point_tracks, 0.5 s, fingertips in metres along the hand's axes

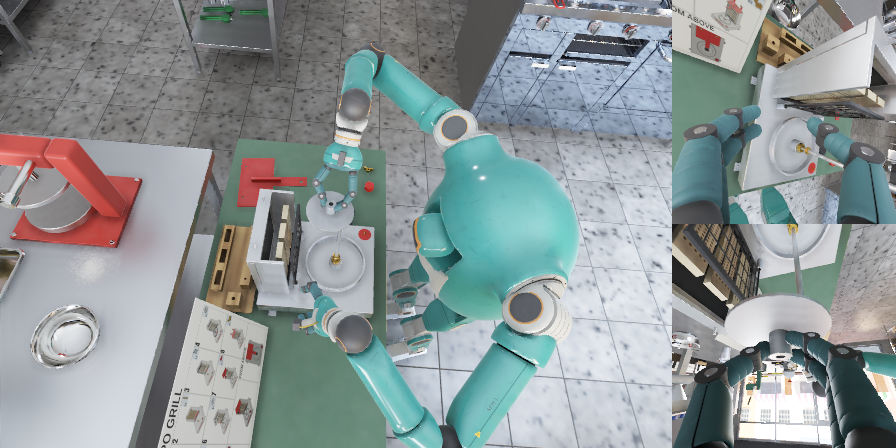R -6 -50 910, -21 92 32, 97 24 -6, 15, tips 0 -22 145, 12 9 146, -12 11 146. L -75 199 932, -47 -6 88, -4 -100 -9, 51, tips 0 34 146, 12 -33 147, -12 -33 147. Base. Camera 1174, 5 -48 -88
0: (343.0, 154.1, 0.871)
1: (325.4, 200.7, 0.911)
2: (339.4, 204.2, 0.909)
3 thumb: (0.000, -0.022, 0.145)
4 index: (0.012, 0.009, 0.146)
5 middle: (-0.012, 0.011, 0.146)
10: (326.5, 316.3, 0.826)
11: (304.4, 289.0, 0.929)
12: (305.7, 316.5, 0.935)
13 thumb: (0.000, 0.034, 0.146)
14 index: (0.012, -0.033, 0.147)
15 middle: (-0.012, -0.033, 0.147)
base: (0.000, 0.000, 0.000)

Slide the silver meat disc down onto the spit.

0: (347.1, 162.2, 0.882)
1: (338.5, 210.4, 0.920)
2: (346.9, 211.0, 0.921)
3 thumb: (0.000, 0.007, 0.131)
4 index: (0.012, -0.012, 0.135)
5 middle: (-0.012, -0.013, 0.133)
10: (326.5, 316.3, 0.826)
11: (304.3, 289.0, 0.929)
12: (305.6, 316.5, 0.935)
13 thumb: (0.000, 0.034, 0.145)
14 index: (0.012, -0.034, 0.147)
